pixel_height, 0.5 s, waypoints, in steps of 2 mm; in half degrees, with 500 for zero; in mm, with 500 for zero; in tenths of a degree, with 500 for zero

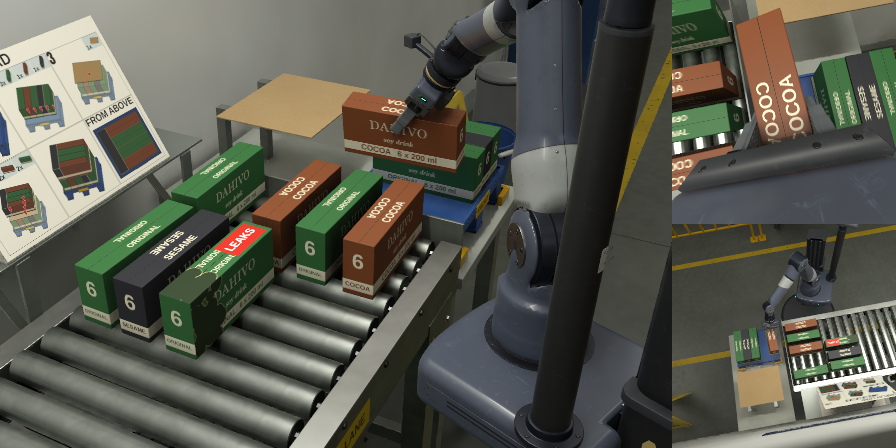R 135 646 1462, -45 82 35, 41 -16 90, 58. Base. Camera 1699, 0 52 85, 100 0 0

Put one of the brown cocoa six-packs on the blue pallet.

R411149481501505500490 B500500500
